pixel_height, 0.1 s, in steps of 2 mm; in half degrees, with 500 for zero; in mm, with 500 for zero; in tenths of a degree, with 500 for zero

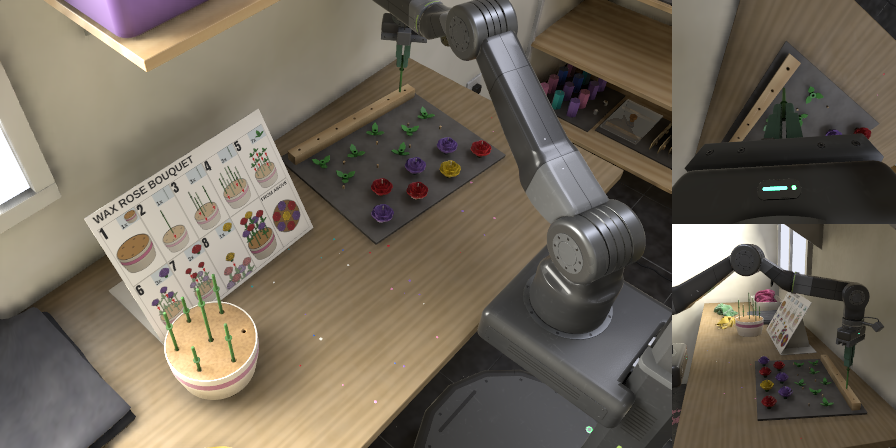R 164 1013 1415, 0 100 0, 99 0 -14, 5. Base. Camera 1988, 0 76 65, 100 0 0

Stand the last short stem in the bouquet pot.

R394071490500502500499 B500500500
